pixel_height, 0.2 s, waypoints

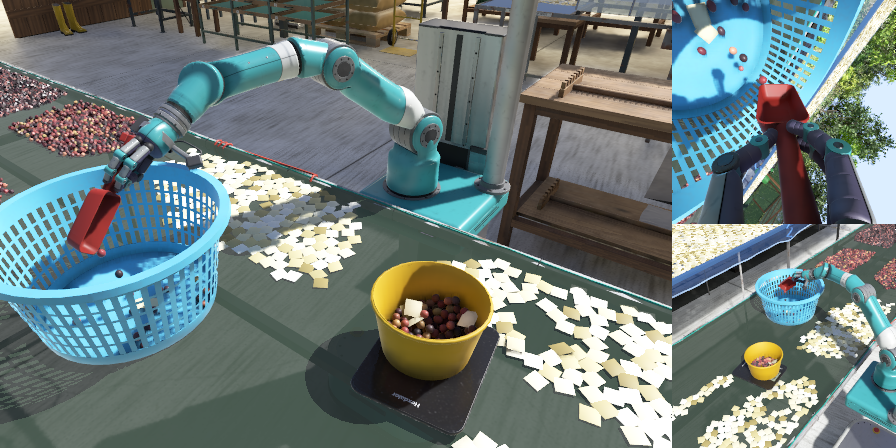R -362 382 709, -55 49 -67, 17 -72 -67, 10, tips 0 -12 121, 10 9 122, -10 16 122. Camera 608, -1 55 83, 100 2 0

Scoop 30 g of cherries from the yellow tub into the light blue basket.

R116182226512490514490t500521488i500492497m500473485
